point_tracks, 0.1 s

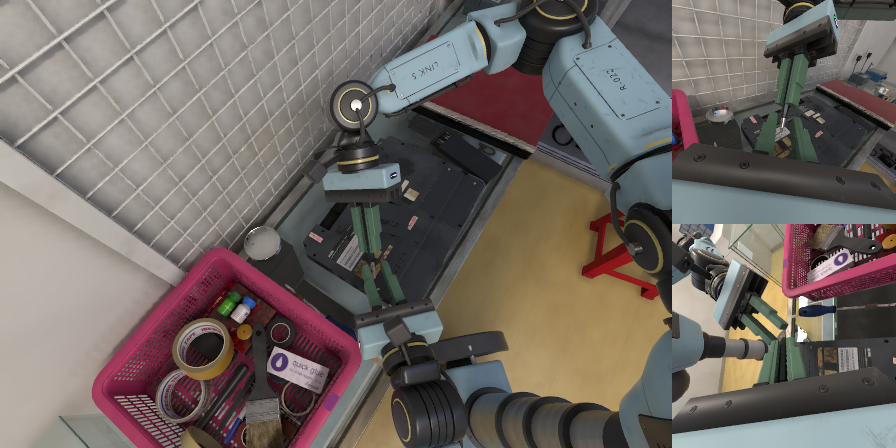R 53 31 578, 16 95 26, -80 -3 60, 9. L 63 75 572, -23 -74 64, 97 -20 11, 20. Camera 734, -5 -43 -90
0: (358.0, 167.3, 0.547)
1: (376.5, 243.1, 0.569)
2: (360.9, 241.9, 0.586)
10: (401.5, 343.5, 0.495)
11: (387.5, 268.4, 0.574)
12: (363.2, 273.9, 0.570)

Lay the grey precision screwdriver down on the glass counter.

0: (358.1, 167.3, 0.547)
1: (374.2, 242.9, 0.572)
2: (363.4, 242.1, 0.584)
10: (399.0, 337.5, 0.500)
11: (385.3, 263.8, 0.579)
12: (361.2, 269.2, 0.575)
